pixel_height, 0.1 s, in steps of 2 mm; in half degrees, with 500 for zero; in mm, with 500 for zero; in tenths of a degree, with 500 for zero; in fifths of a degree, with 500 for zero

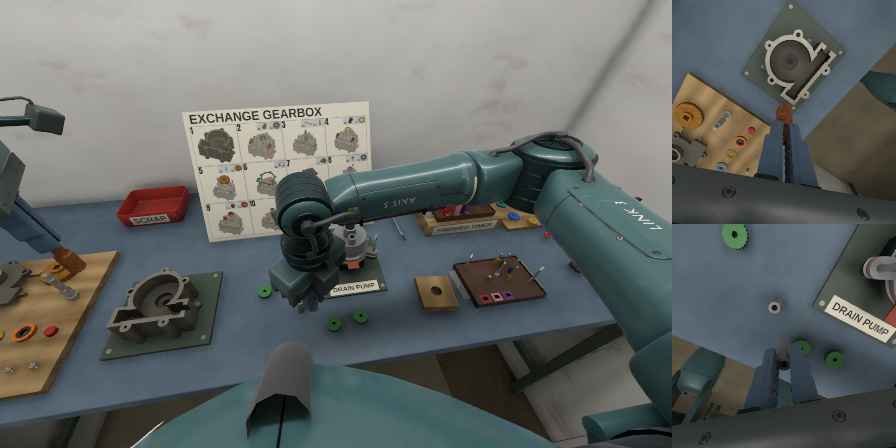R -38 407 229, 0 100 -1, 66 1 75, 12. L -378 254 228, 0 100 1, 55 1 -84, 5. Base. Head -9 45. Camera 1355, 0 70 71, 100 0 0

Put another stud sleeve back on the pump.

R328274490500486500488 L044238551500500500495 B500500500
